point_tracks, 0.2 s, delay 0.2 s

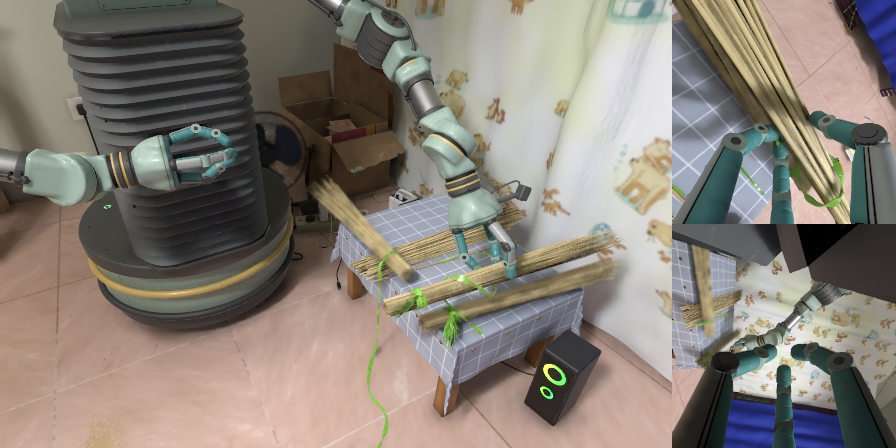R -193 -126 739, 92 -23 32, 10 -66 -75, 19, tips 0 -18 147, 15 9 146, -15 9 146. L 288 82 765, 37 93 6, 27 -4 -96, 28, tips 0 41 147, 8 -10 147, -8 -10 147. Camera 834, -2 -83 -56
0: (152.7, 163.9, 0.701)
1: (226.2, 159.8, 0.754)
2: (224.0, 142.1, 0.724)
3: (0.000, -0.018, 0.147)
4: (0.015, 0.009, 0.146)
5: (-0.015, 0.009, 0.146)
10: (470.7, 206.4, 0.757)
11: (502.1, 268.9, 0.742)
12: (485.4, 267.2, 0.788)
13: (0.000, 0.041, 0.147)
14: (0.008, -0.010, 0.147)
15: (-0.008, -0.010, 0.147)

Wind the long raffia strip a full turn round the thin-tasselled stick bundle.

0: (152.6, 163.8, 0.700)
1: (226.1, 160.0, 0.754)
2: (223.8, 141.9, 0.724)
3: (0.000, -0.018, 0.146)
4: (0.016, 0.009, 0.146)
5: (-0.016, 0.009, 0.146)
10: (462.2, 217.1, 0.759)
11: (485.1, 279.6, 0.764)
12: (474.2, 275.9, 0.795)
13: (0.000, 0.012, 0.136)
14: (-0.005, 0.010, 0.135)
15: (0.007, 0.008, 0.135)
